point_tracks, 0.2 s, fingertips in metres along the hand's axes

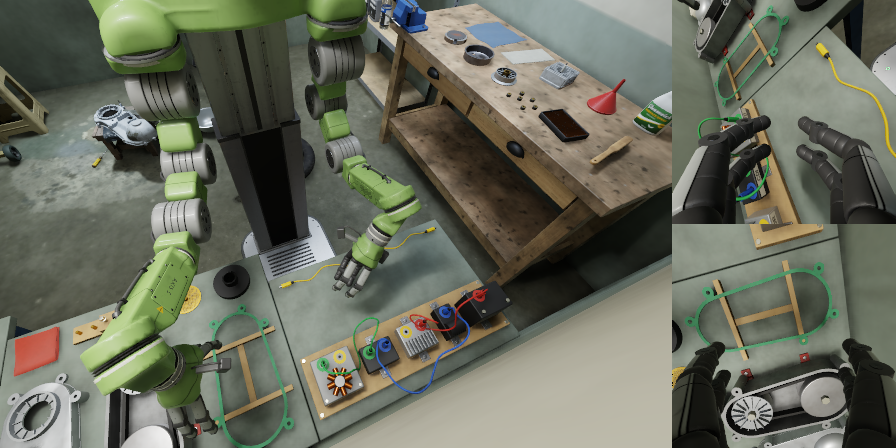R -255 316 586, 5 60 80, 17 79 -59, 126, tips 18 -74 147, 18 74 147, -18 74 147, -18 -74 147. L 20 153 765, -49 79 37, 9 -38 92, 30, tips 18 23 147, 18 -23 147, -18 -23 147, -18 23 147. Base. Camera 830, 3 -56 -83
0: (175.5, 372.9, 0.489)
1: (207.4, 346.3, 0.629)
2: (201.1, 429.4, 0.542)
3 thumb: (0.018, -0.074, 0.147)
4 index: (0.018, 0.074, 0.147)
5 middle: (-0.018, 0.074, 0.147)
6 ring: (-0.018, -0.074, 0.147)
10: (367.8, 247.4, 0.721)
11: (343.3, 277.6, 0.788)
12: (342.1, 288.6, 0.742)
13 thumb: (0.018, 0.023, 0.147)
14 index: (0.018, -0.023, 0.147)
15 middle: (-0.018, -0.023, 0.147)
16 ring: (-0.018, 0.023, 0.147)
base: (0.000, 0.000, 0.000)

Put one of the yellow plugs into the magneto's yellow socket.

0: (175.5, 373.0, 0.490)
1: (207.4, 346.4, 0.629)
2: (201.1, 429.5, 0.542)
10: (353.2, 248.1, 0.741)
11: (323.3, 274.7, 0.799)
12: (324.8, 286.8, 0.756)
